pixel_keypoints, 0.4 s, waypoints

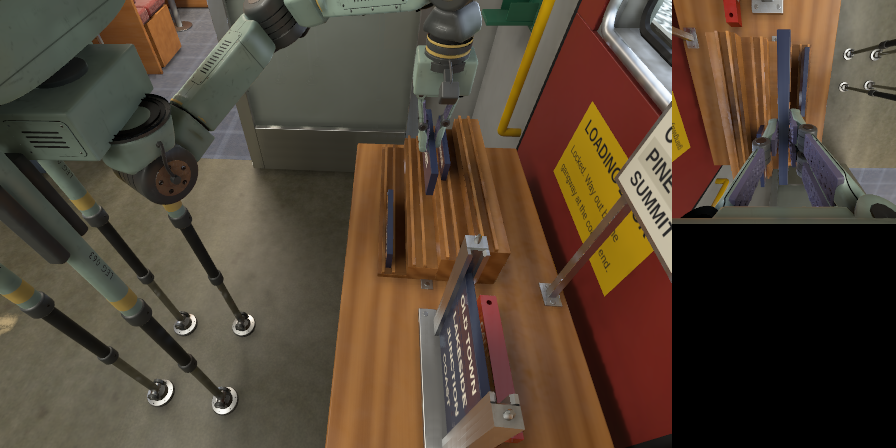R 166 -154 641, 4 64 77, -99 -5 9, 11. Base. Camera 652, -4 -64 -77

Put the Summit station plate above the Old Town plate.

R630270211618395258603394257 B500500500
